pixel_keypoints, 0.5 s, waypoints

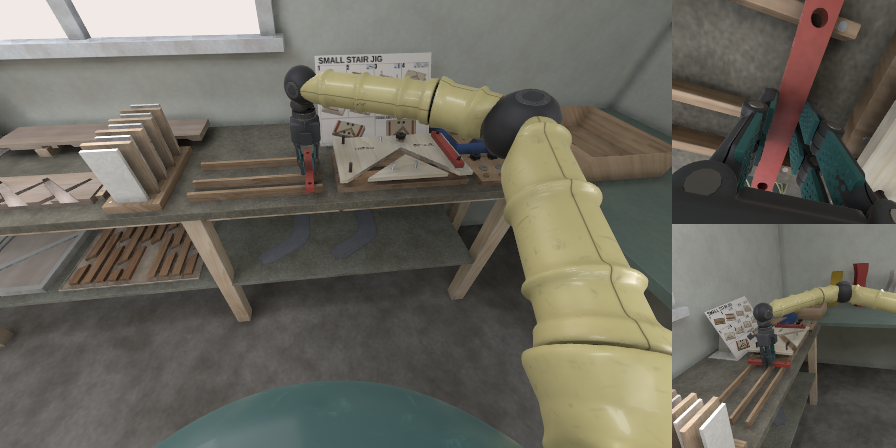R -85 -181 824, 0 71 71, 99 -8 8, 23. Base. Head -2 45. Camera 494, 0 -71 -71

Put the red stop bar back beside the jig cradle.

R468339470466398473477397473 B500500500
